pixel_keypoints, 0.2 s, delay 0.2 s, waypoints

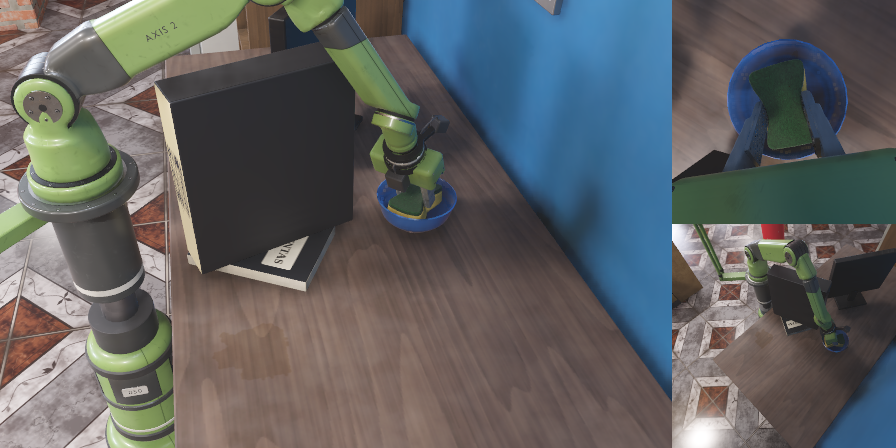R 141 -47 1126, 23 47 85, 84 35 -42, 43. Camera 740, 0 -77 -64

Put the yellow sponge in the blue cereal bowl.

R569406502555448508603476496
